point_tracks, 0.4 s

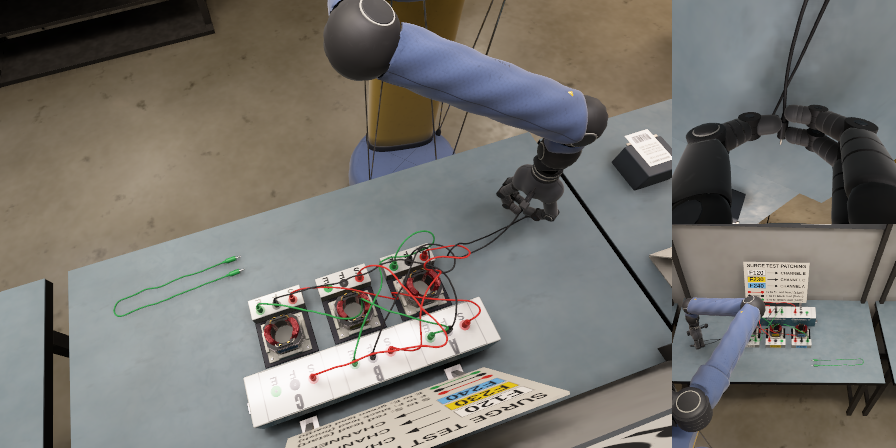R 482 -38 1066, 12 42 90, -75 -55 36, 3, tips 0 -14 159, 15 10 160, -15 12 160. Base. Camera 992, -5 -46 -89
0: (535.7, 185.0, 0.959)
1: (525.1, 210.9, 1.062)
2: (517.0, 206.1, 1.070)
3: (0.000, -0.014, 0.159)
4: (0.015, 0.010, 0.160)
5: (-0.015, 0.012, 0.160)
base: (0.000, 0.000, 0.000)

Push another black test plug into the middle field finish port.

0: (533.8, 181.2, 0.938)
1: (527.0, 207.4, 1.040)
2: (520.4, 202.5, 1.049)
3: (0.000, -0.005, 0.154)
4: (0.015, 0.003, 0.157)
5: (-0.015, 0.003, 0.156)
base: (0.000, 0.000, -0.001)
